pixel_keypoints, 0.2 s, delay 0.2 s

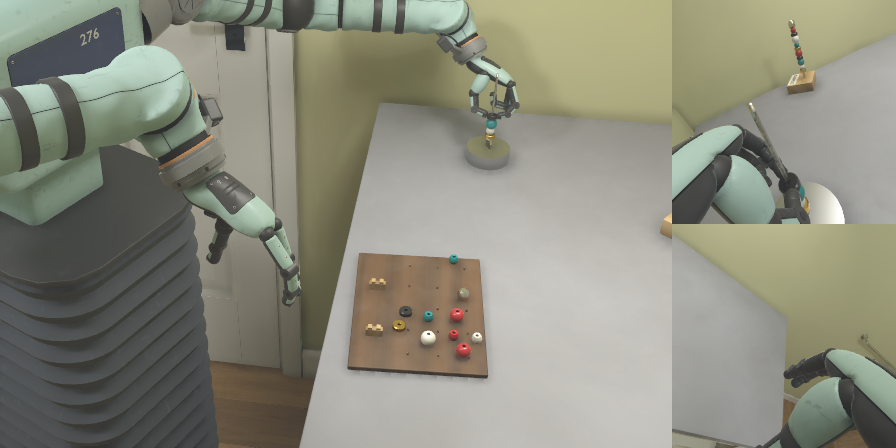R -84 49 885, -1 80 60, 84 33 -44, 81, tips 13 -10 103, 18 89 104, 3 90 105. L 281 -188 1584, -8 98 19, -98 -11 14, 7, tips 15 -24 91, 15 -52 92, 6 -37 57. Base. Camera 875, 0 -80 -60

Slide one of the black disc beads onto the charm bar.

R410422500378545500457598500 L663232496646332496664335496t500503501i500498500m500500500 B500500500
